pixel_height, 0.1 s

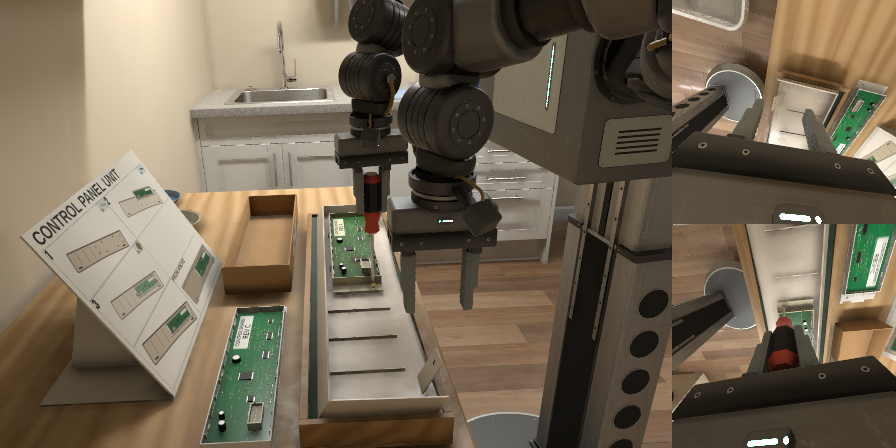R 50 310 824, 1 100 0, -99 1 -16, 28. L 107 316 527, 1 100 0, -100 1 -4, 55. Base. Camera 516, -1 38 92, 100 3 0

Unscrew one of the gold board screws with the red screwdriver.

R372206203499439500472 L436298200 B500500500
